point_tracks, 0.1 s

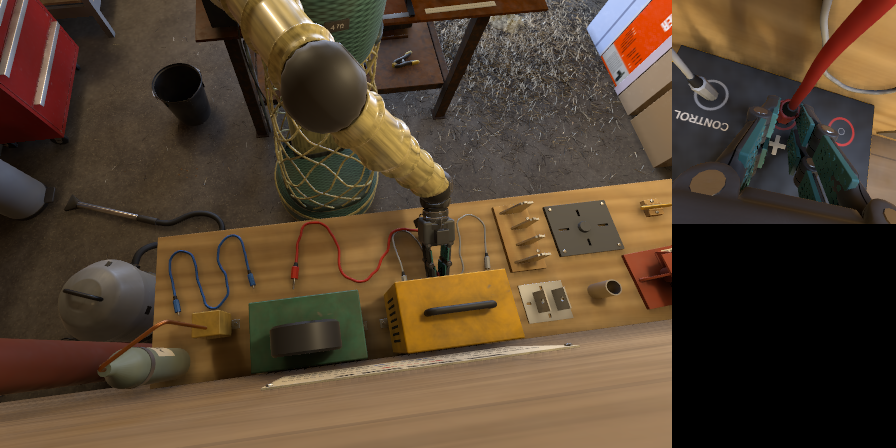R 267 129 916, 10 97 24, 99 -11 5, 20. Camera 974, 0 -34 -94
0: (434.9, 228.2, 0.887)
1: (428.8, 272.8, 0.915)
2: (443.7, 270.9, 0.917)

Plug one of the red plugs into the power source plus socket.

0: (434.9, 227.9, 0.887)
1: (423.8, 273.1, 0.915)
2: (448.4, 270.1, 0.918)
